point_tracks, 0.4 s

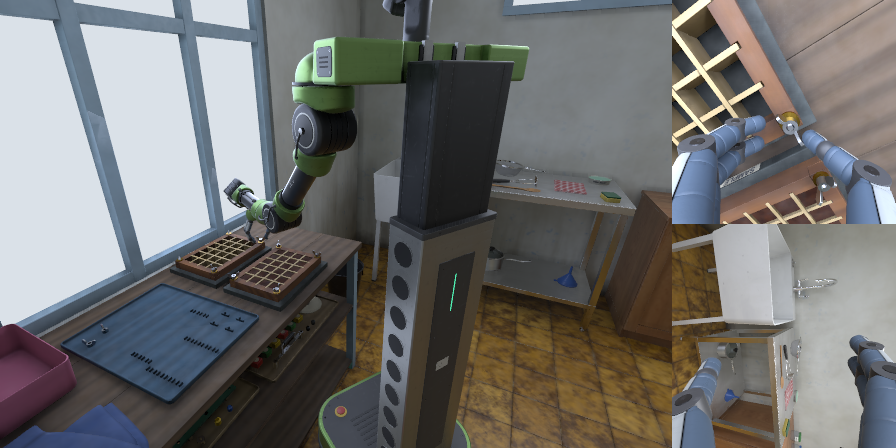R 514 -250 1592, 29 -12 95, 8 -99 -14, 126, tips 0 -75 146, 12 74 147, -12 74 147. L -328 58 1466, 1 91 41, 89 -19 42, 37, tips 0 27 145, 12 -27 146, -12 -27 146. Base. Camera 721, -1 -92 -40
0: (445.9, 168.5, 1.478)
1: (443.5, 185.1, 1.603)
2: (447.4, 153.4, 1.582)
3: (0.000, -0.075, 0.146)
4: (0.012, 0.074, 0.147)
5: (-0.012, 0.074, 0.147)
10: (255.7, 210.5, 1.417)
11: (265.1, 235.0, 1.478)
12: (251.9, 237.9, 1.454)
13: (0.000, 0.027, 0.145)
14: (0.012, -0.027, 0.146)
15: (-0.012, -0.027, 0.146)
base: (0.000, 0.000, 0.000)

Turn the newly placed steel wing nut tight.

0: (445.8, 168.5, 1.478)
1: (443.4, 185.1, 1.603)
2: (447.3, 153.4, 1.582)
10: (245.7, 211.6, 1.406)
11: (255.7, 236.3, 1.467)
12: (242.0, 239.3, 1.443)
13: (0.000, 0.028, 0.146)
base: (0.000, 0.000, 0.001)
